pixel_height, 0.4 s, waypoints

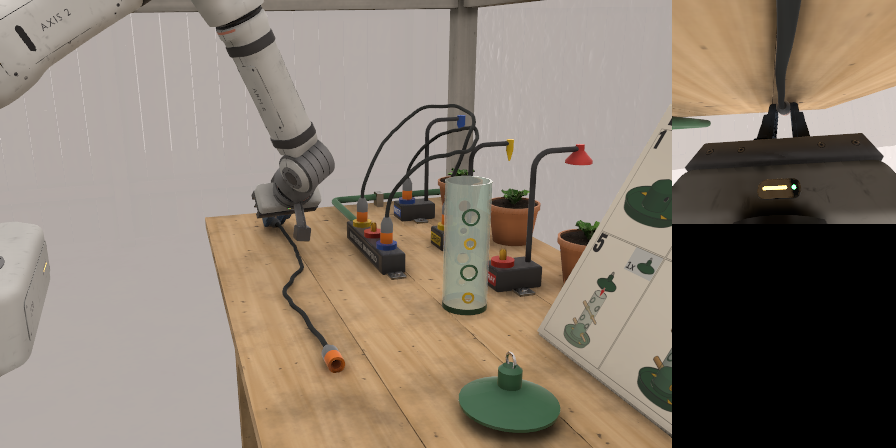R -125 326 1178, -33 60 73, -91 0 -41, 17. Camera 344, -1 28 96, 100 2 0

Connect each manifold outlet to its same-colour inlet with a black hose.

R281203053475479492483
